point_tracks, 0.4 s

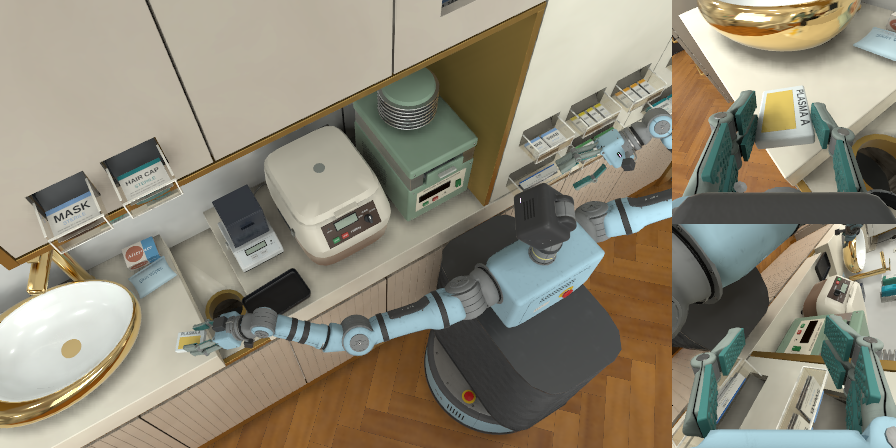R 610 -127 1557, -75 51 43, -66 -54 -52, 77. L -374 307 1612, -84 26 47, 10 -78 62, 54. Camera 2390, -7 -49 -87
0: (614.2, 147.8, 1.506)
1: (579.0, 184.6, 1.582)
2: (561.7, 162.9, 1.531)
10: (229.5, 329.4, 1.555)
11: (199.0, 325.2, 1.635)
12: (192.2, 350.1, 1.589)

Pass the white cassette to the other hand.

0: (620.5, 136.3, 1.465)
1: (584.1, 174.7, 1.542)
2: (566.4, 152.0, 1.491)
10: (225.4, 323.3, 1.515)
11: (193.9, 320.9, 1.592)
12: (187.7, 343.0, 1.552)
